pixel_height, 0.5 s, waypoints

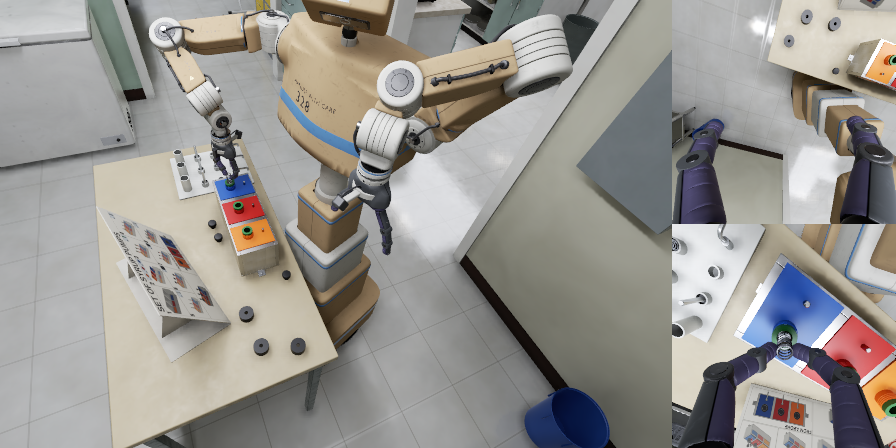R -288 893 914, 0 100 1, 84 0 -55, 12, tips 0 -14 146, 0 15 147. L 108 576 462, 0 100 0, -70 0 71, 126, tips 0 75 146, 0 -74 147. Base. Camera 1093, 8 78 63, 100 -10 0

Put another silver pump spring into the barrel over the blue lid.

R228177181500500500488t500508497i500487495 L359226517500500500500 B500500500
